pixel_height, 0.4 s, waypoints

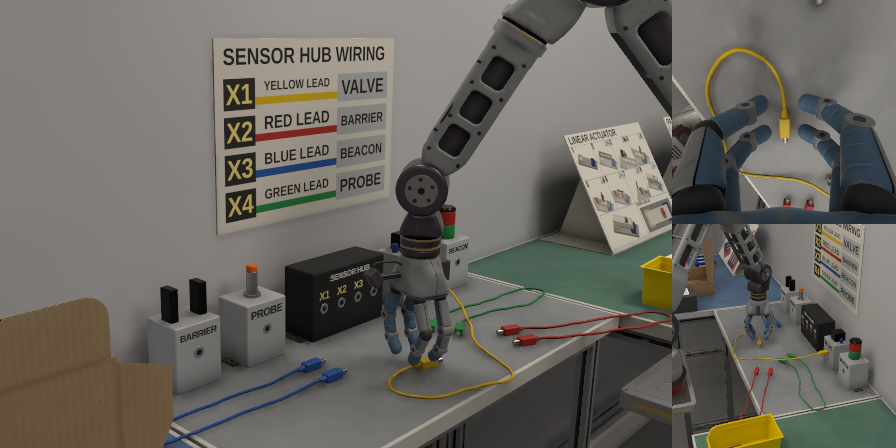R 128 476 1123, -1 100 -1, -48 0 88, 30, tips 19 -23 146, 18 23 146, -18 23 147, -18 -22 147. Camera 513, 0 24 97, 100 -1 0

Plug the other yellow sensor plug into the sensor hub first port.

R416359016500500500486t500507500i500492500m500492500r500508500
